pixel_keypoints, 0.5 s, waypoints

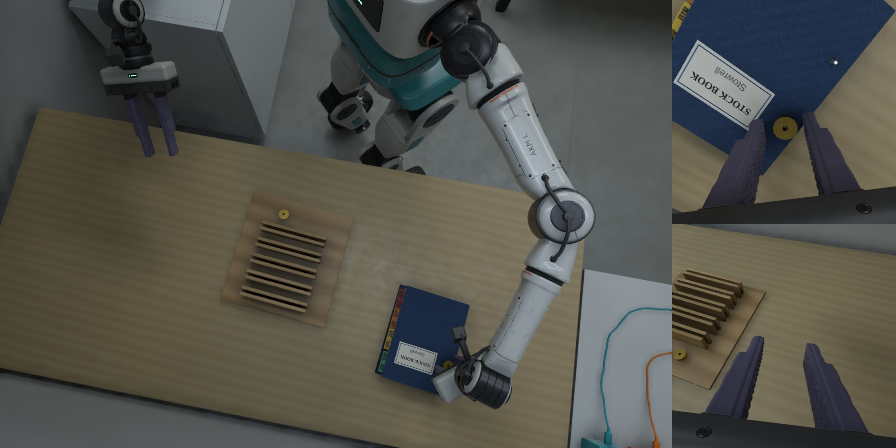R -359 -153 926, 8 87 48, -99 2 13, 41. L 251 317 1006, 0 19 98, 89 -45 9, 38. Base. Camera 1106, 0 -19 -98

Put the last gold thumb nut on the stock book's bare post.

R309298500 L601683469598662474580691471 B500500500
